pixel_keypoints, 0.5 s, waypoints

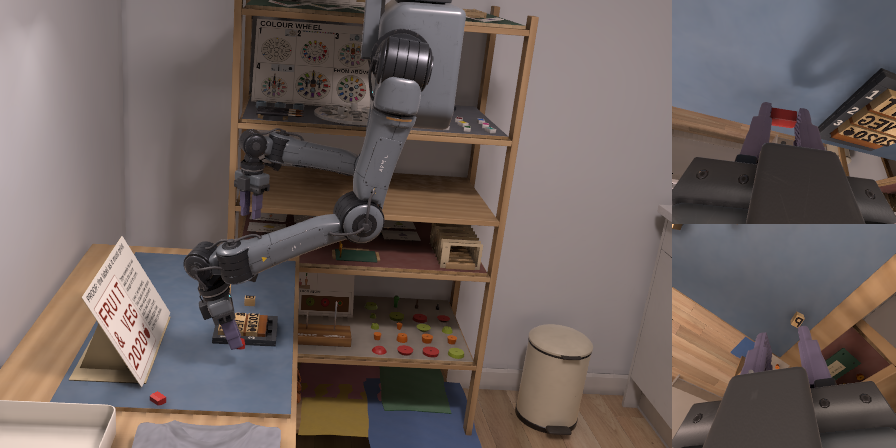R -249 -33 2188, -7 94 33, -81 -25 53, 33. L -233 264 1720, 27 88 39, -21 -34 92, 29. Base. Camera 920, 8 -94 -33

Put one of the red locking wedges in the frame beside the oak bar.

R416423500 L428576548416636540415647544
